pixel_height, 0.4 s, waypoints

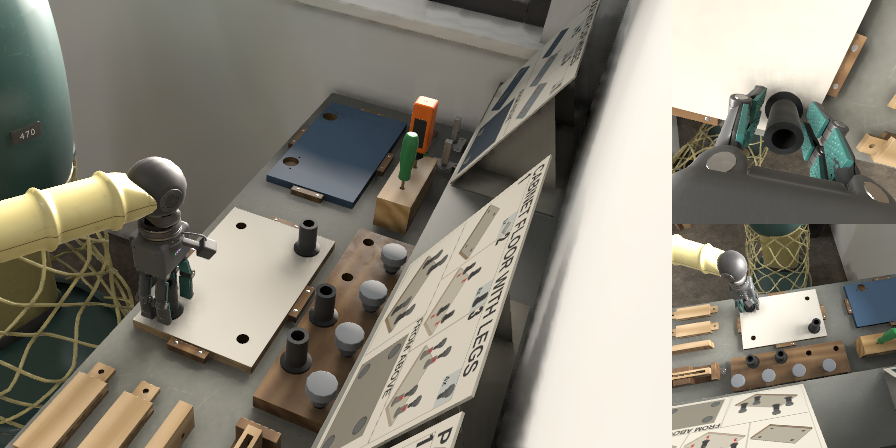R -207 850 812, 1 100 0, -38 0 -92, 54. Camera 894, 5 63 77, 100 -9 0

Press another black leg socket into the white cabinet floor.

R167271106500500500500
